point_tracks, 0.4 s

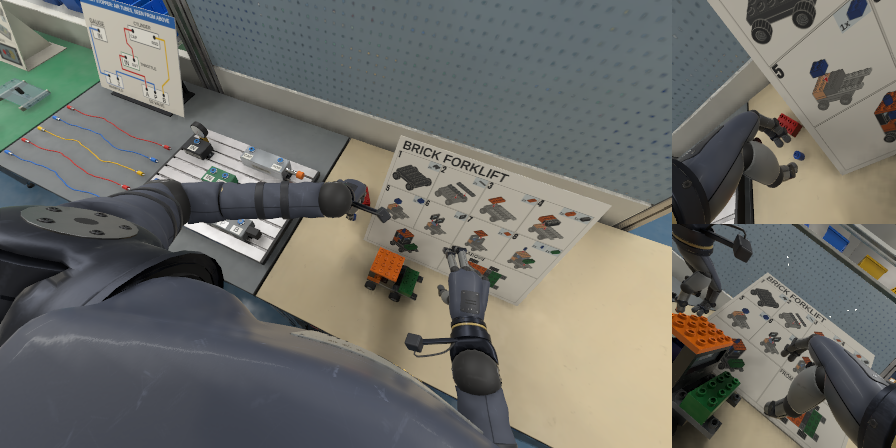R 252 107 609, 11 -20 97, 13 -97 -21, 76, tips 15 1 125, 24 92 126, 6 92 125, -10 40 66, -21 39 59. L 50 -40 741, 1 46 89, -38 83 -42, 32, tips 15 -23 124, 23 -70 125, 6 -70 125, -10 -41 66, -21 -39 60. Base. Head 25 62. Camera 1493, 0 -47 -88
0: (463.9, 293.3, 0.492)
1: (440.4, 288.7, 0.619)
2: (449.6, 249.8, 0.599)
3: (0.015, 0.001, 0.125)
4: (0.024, 0.092, 0.126)
5: (0.006, 0.092, 0.125)
6: (-0.010, 0.040, 0.066)
7: (-0.021, 0.039, 0.059)
10: (355.6, 183.1, 0.634)
11: (349.6, 216.2, 0.730)
12: (356.1, 201.2, 0.752)
13: (0.015, -0.023, 0.124)
14: (0.023, -0.070, 0.125)
15: (0.006, -0.070, 0.125)
16: (-0.010, -0.041, 0.066)
17: (-0.021, -0.039, 0.060)
base: (0.000, 0.000, 0.000)
head: (0.436, 1.083)

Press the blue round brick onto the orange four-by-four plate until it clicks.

0: (463.9, 293.4, 0.492)
1: (440.3, 288.7, 0.619)
2: (449.5, 249.8, 0.599)
4: (0.023, 0.092, 0.126)
7: (-0.022, 0.039, 0.059)
10: (357.6, 183.2, 0.642)
11: (351.6, 216.3, 0.737)
12: (357.4, 201.6, 0.759)
13: (0.015, -0.024, 0.125)
14: (0.024, -0.070, 0.126)
15: (0.006, -0.071, 0.125)
head: (0.434, 1.082)
